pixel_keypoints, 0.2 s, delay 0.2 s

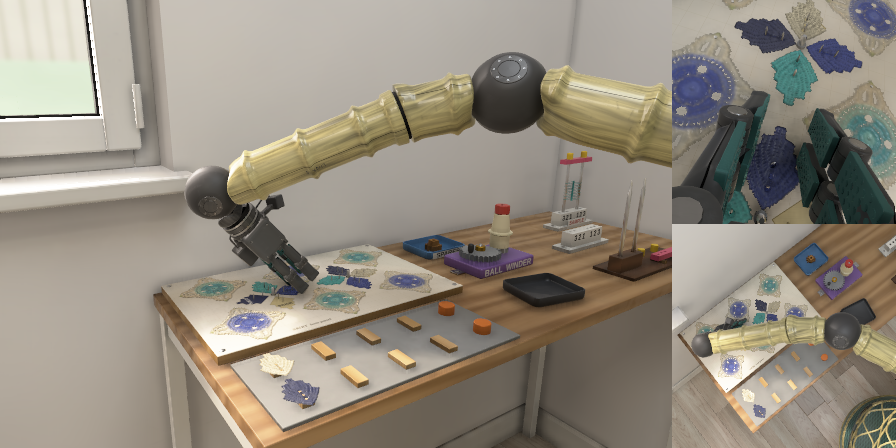R -71 93 947, 56 62 54, 54 22 -81, 35. Base. Camera 390, 0 -96 -27

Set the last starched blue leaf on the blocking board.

R420514500453565505470581495 B500500500
